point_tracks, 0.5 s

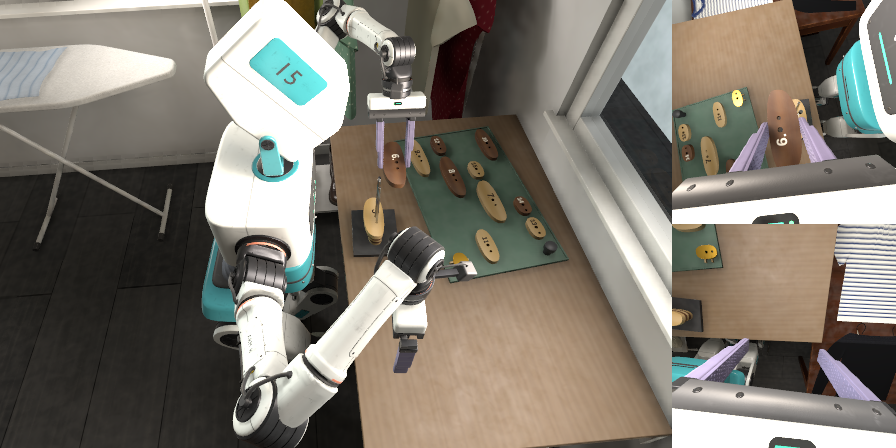R 114 195 816, 2 59 81, -2 81 -59, 128. L 143 -154 1100, 3 86 51, -100 4 -1, 55. Base. Camera 1866, -2 -59 -80
0: (404.2, 299.5, 0.719)
1: (394.7, 292.9, 0.859)
2: (399.9, 369.3, 0.772)
10: (394.7, 113.2, 1.039)
11: (377.7, 161.5, 1.100)
12: (407.9, 160.3, 1.100)
base: (0.000, 0.000, 0.000)

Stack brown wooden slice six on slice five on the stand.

0: (403.9, 299.6, 0.719)
1: (394.5, 293.0, 0.859)
2: (399.7, 369.5, 0.772)
10: (378.4, 123.0, 1.025)
11: (364.3, 171.2, 1.086)
12: (389.6, 170.7, 1.085)
